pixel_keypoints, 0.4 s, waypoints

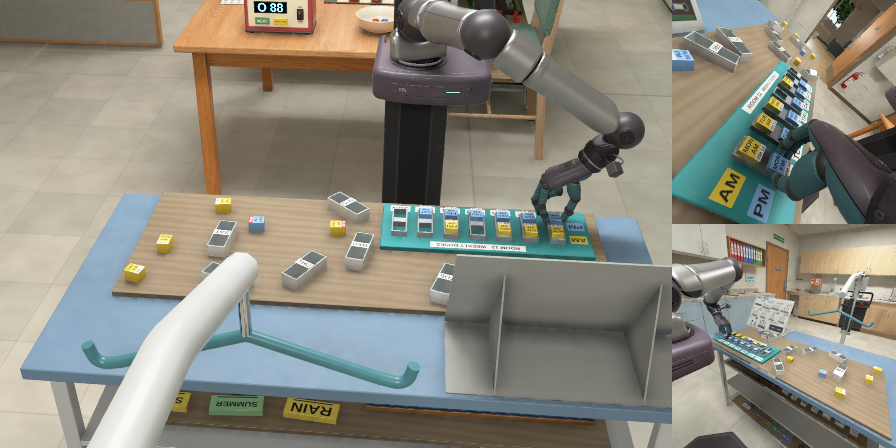R 475 -18 1816, -1 84 54, -99 -8 11, 21, tips 14 26 124, 24 62 126, 7 63 125, -10 42 56, -22 42 51. Base. Camera 1037, 0 -83 -55

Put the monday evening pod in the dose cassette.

R725410498728484498705482498t500496500i500504500m500504500r500500500l500500500 B500500500
